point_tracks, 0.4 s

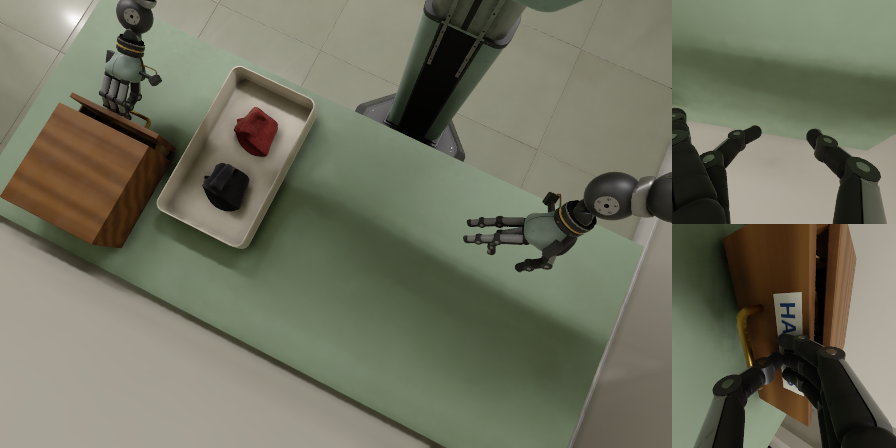R -555 -294 966, -38 82 43, -24 36 -90, 0, tips 0 -10 144, 23 2 146, 0 5 145, -23 4 146. L 359 70 778, -34 49 80, 86 50 6, 52, tips 0 36 145, 23 -102 129, 0 -34 147, -23 -103 129. Base. Camera 1783, 0 -14 -99
0: (127.4, 63.3, 0.914)
1: (123.8, 109.4, 0.975)
2: (117.9, 110.1, 0.957)
3: (0.000, -0.010, 0.144)
4: (0.023, 0.002, 0.146)
5: (0.000, 0.005, 0.145)
6: (-0.023, 0.004, 0.146)
10: (553.7, 229.3, 0.681)
11: (521.2, 265.2, 0.780)
12: (492.6, 248.2, 0.775)
13: (0.000, 0.036, 0.145)
14: (0.023, -0.102, 0.129)
15: (0.000, -0.034, 0.147)
16: (-0.023, -0.103, 0.129)
base: (0.000, 0.000, 0.000)

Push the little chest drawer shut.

0: (125.9, 65.8, 0.914)
1: (122.3, 111.8, 0.974)
2: (116.2, 112.5, 0.956)
3: (0.000, -0.008, 0.143)
4: (0.023, 0.003, 0.146)
5: (0.000, 0.010, 0.147)
10: (553.3, 229.6, 0.682)
11: (521.2, 265.5, 0.780)
12: (492.1, 248.4, 0.776)
15: (0.000, -0.034, 0.146)
